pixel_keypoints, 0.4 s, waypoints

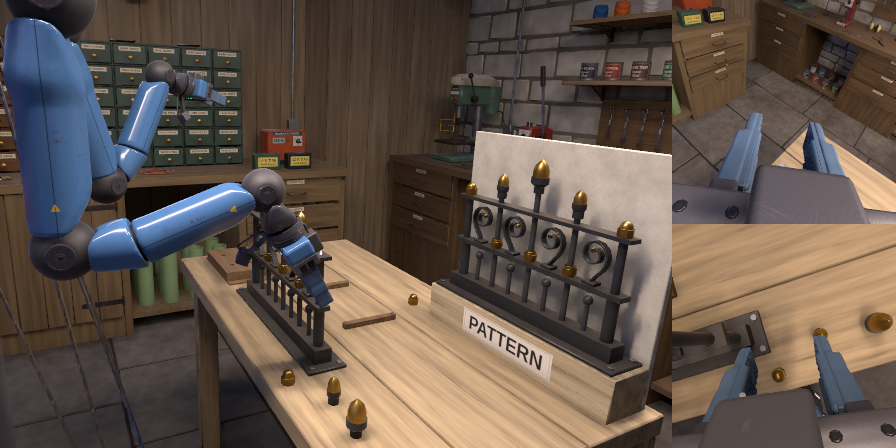R -33 127 970, 41 83 39, 34 25 -90, 54. L -359 -369 1549, 44 8 89, 88 15 -45, 40. Base. Camera 573, 3 -97 -25

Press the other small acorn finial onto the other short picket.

R462628489485692483493723478 L352296500 B500500500
